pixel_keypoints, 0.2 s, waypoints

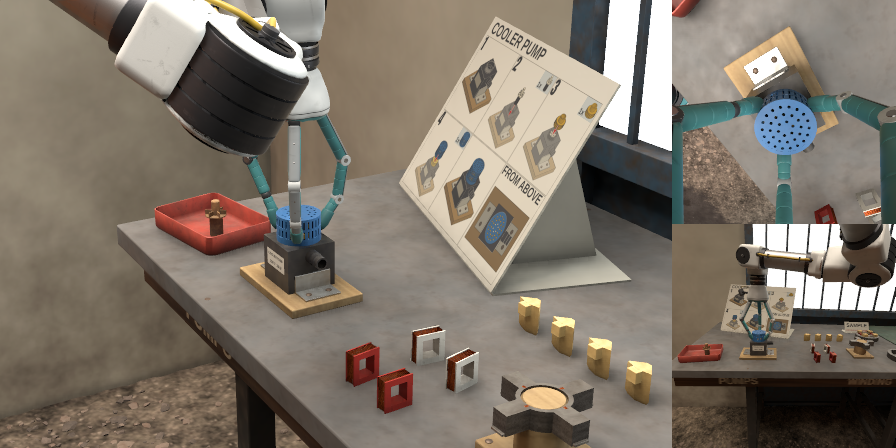R -48 2 1404, 1 93 37, 86 18 -47, 48, tips 0 -29 198, 26 17 198, -27 16 198. Camera 609, 0 -93 -37

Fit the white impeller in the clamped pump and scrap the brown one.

R460360499443491496479503501t500543483i447468472m554468472
